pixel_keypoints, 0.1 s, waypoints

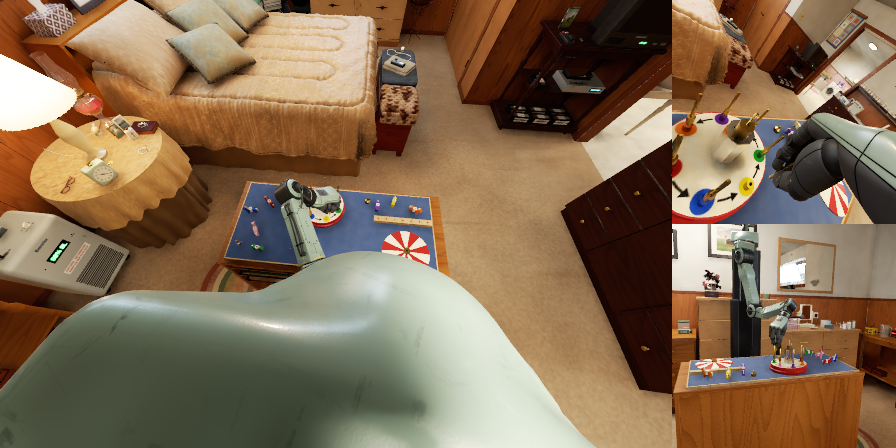R -31 -61 938, 12 50 86, 82 -53 20, 0, tips 20 46 148, 31 65 150, 8 66 150, -13 52 68. Base. Head 21 62. Camera 1696, 0 -48 -88

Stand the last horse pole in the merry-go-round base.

R484450512488478513490476511t501509497i499495499m500496498r500499500 B501500500 E495500
